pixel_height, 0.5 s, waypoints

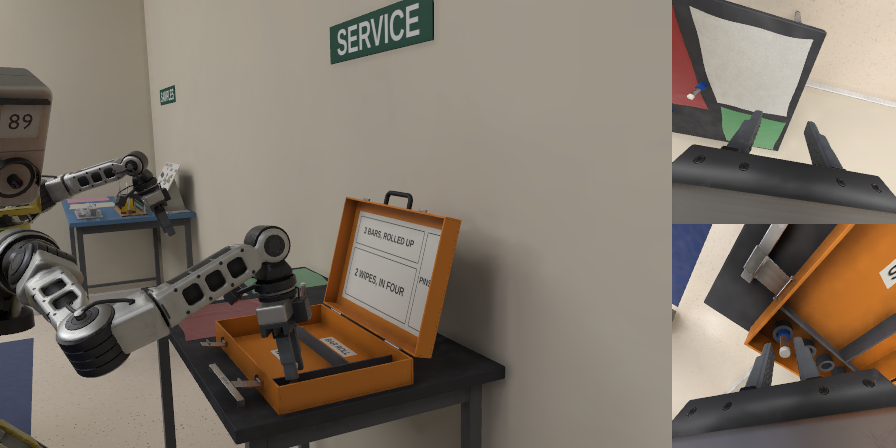R -80 389 969, 17 98 -3, 16 0 99, 28. L -489 279 1753, 34 93 16, -43 0 90, 60. Base. Camera 450, 0 16 99, 100 3 0

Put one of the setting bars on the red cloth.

R291352085500502500500 L167229171
